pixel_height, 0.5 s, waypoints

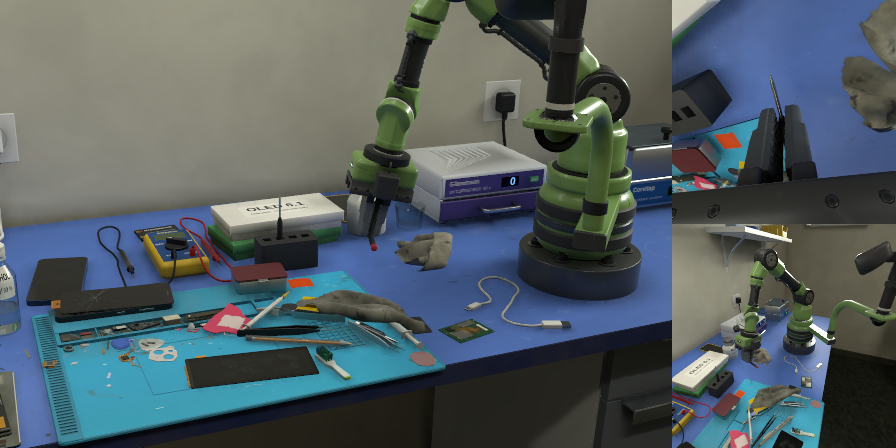R 61 463 1268, -19 98 1, 97 19 12, 7. Camera 529, 1 34 94, 100 -2 0

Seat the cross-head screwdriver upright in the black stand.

R334195098542465551493
